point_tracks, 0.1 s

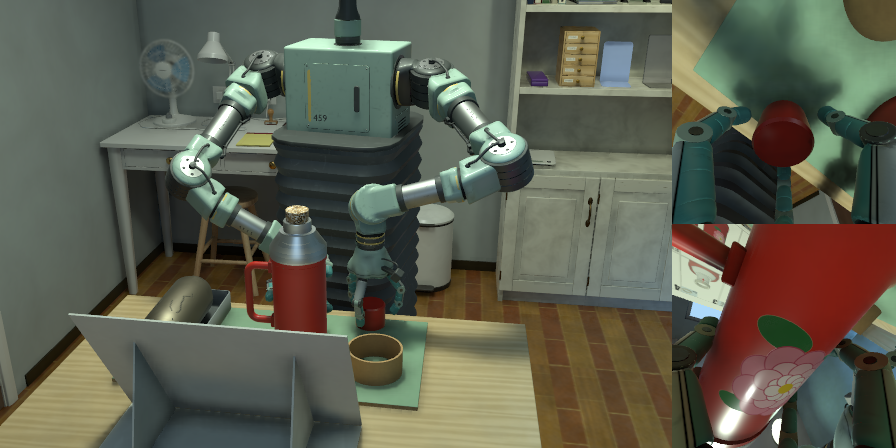R -51 136 1446, 24 35 -90, 97 -9 22, 107, tips 0 -82 144, 37 34 146, -40 34 148. L 73 183 1546, 1 93 36, -42 34 -84, 84, tips 0 51 146, 43 -25 146, -43 -25 146. Base. Camera 778, -1 -93 -36
0: (298.0, 266.6, 1.555)
1: (278.2, 294.7, 1.432)
2: (340.4, 287.6, 1.460)
3: (0.000, -0.082, 0.144)
4: (0.037, 0.034, 0.146)
5: (-0.040, 0.034, 0.148)
10: (369.3, 257.3, 1.503)
11: (359.4, 319.6, 1.502)
12: (378.0, 298.4, 1.590)
13: (0.000, 0.051, 0.146)
14: (0.043, -0.025, 0.146)
15: (-0.043, -0.025, 0.146)
base: (0.000, 0.000, 0.000)

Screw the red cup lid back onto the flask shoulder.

0: (298.0, 266.5, 1.555)
1: (281.9, 294.1, 1.434)
2: (336.7, 287.7, 1.458)
3: (0.000, -0.026, 0.146)
4: (0.018, -0.005, 0.135)
5: (-0.024, -0.002, 0.141)
10: (369.3, 257.2, 1.503)
11: (360.3, 318.5, 1.506)
12: (377.2, 299.2, 1.586)
13: (0.000, 0.042, 0.146)
14: (0.036, -0.021, 0.146)
15: (-0.036, -0.021, 0.146)
